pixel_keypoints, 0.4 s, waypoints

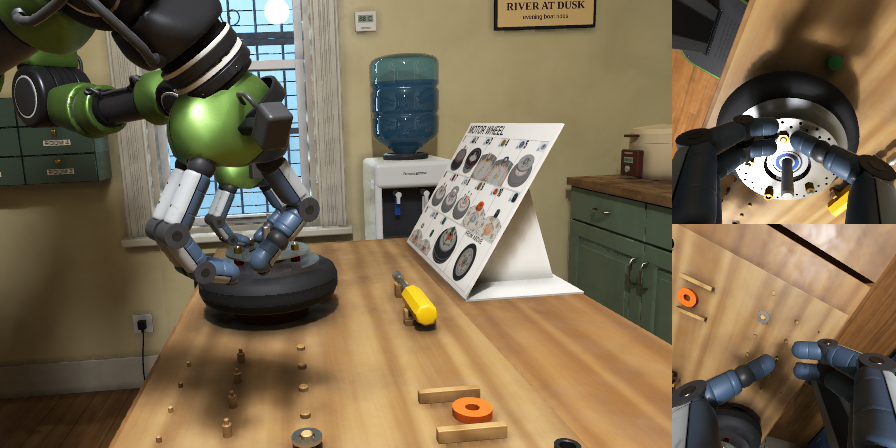R -72 41 428, 4 98 18, -81 14 -58, 16, tips 0 -17 130, 12 16 131, -12 16 131. L -127 31 836, 4 98 17, 86 -12 49, 10, tips 0 14 129, 12 -13 131, -12 -13 131. Base. Camera 284, -4 -98 -18

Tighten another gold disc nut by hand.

R395341500430571503382587497t500501500i500500500m500500500 L410408500418524513412531490t500501500i500501501m500501500
